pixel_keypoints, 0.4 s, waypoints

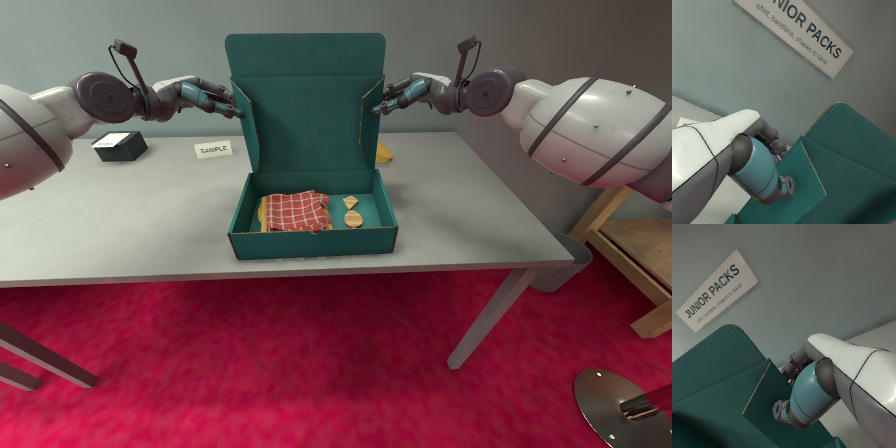R 105 -291 647, -90 24 36, 11 -68 72, 25, tips 20 34 153, 30 79 154, 6 80 154. L -237 -277 629, 88 15 45, 24 68 -70, 25, tips 20 -36 153, 30 -81 155, 6 -82 155. Base. Head -5 42. Camera 490, 0 -74 -67

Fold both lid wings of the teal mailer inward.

R602290505553329491551315517t501489499i500511500m500511500 L331299501389336488390319514t502514500i500488500m500490500 B500500500 E499499
